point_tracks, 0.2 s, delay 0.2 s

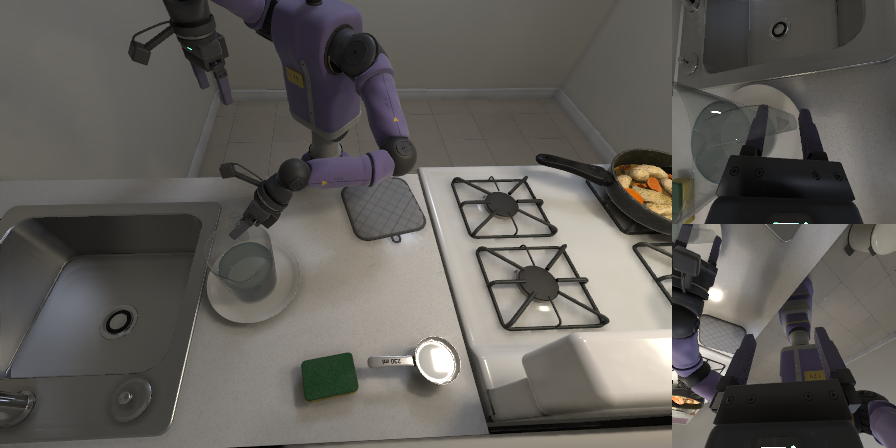R -235 -261 586, -2 58 81, -74 -56 38, 68. L -209 9 653, -72 58 37, 5 -49 87, 35. Camera 623, 2 -58 -81
0: (191.0, 18.5, 0.489)
1: (227.4, 97.6, 0.570)
2: (200.9, 79.9, 0.603)
10: (274.2, 192.7, 0.609)
11: (242.1, 221.0, 0.677)
12: (233.8, 233.9, 0.630)

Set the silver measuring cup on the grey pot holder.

0: (190.7, 18.4, 0.489)
1: (227.2, 97.5, 0.570)
2: (200.7, 79.8, 0.603)
10: (285.5, 181.4, 0.599)
11: (251.8, 212.1, 0.666)
12: (244.2, 224.1, 0.618)
